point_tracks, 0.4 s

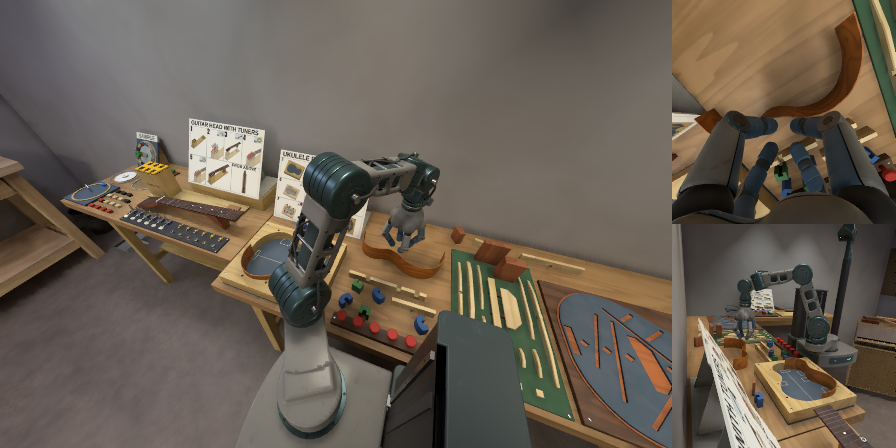R 219 65 761, -1 73 68, -14 67 -73, 30, tips 0 -25 157, 24 0 157, 0 25 158, -24 0 157. Base. Head -69 43. Camera 694, 0 -73 -68
0: (407.4, 215.3, 0.679)
1: (398.9, 236.7, 0.779)
2: (400.0, 247.6, 0.743)
3: (0.000, -0.025, 0.157)
4: (0.024, 0.000, 0.157)
5: (0.000, 0.025, 0.158)
6: (-0.024, 0.000, 0.157)
base: (0.000, 0.000, 0.000)
head: (-1.210, 0.752)

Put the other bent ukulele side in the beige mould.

0: (406.4, 219.2, 0.691)
1: (398.3, 239.4, 0.792)
2: (399.3, 250.7, 0.755)
3: (0.000, -0.025, 0.158)
4: (0.025, 0.000, 0.157)
6: (-0.025, 0.000, 0.157)
head: (-1.209, 0.752)
